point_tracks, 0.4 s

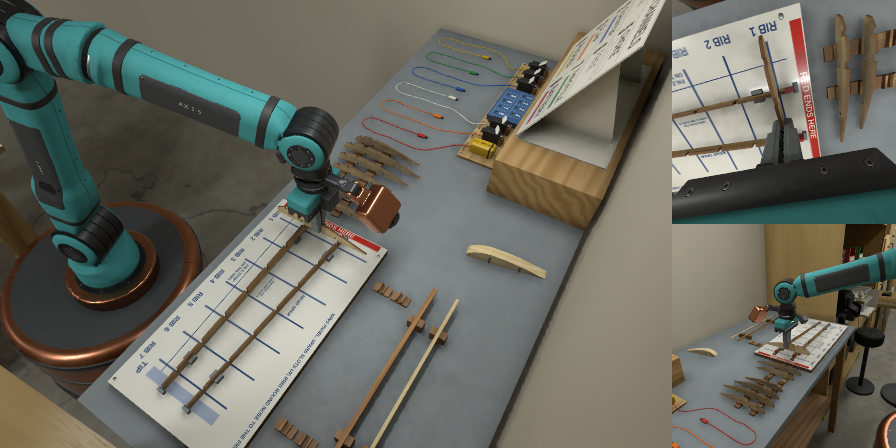R -36 0 981, 4 63 77, 55 -66 51, 3. Camera 823, -4 -63 -77
0: (312.9, 181.6, 0.888)
1: (313.9, 227.0, 0.975)
2: (320.4, 219.5, 0.987)

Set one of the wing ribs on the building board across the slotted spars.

0: (313.5, 183.3, 0.893)
1: (314.9, 227.8, 0.980)
2: (320.6, 221.3, 0.990)
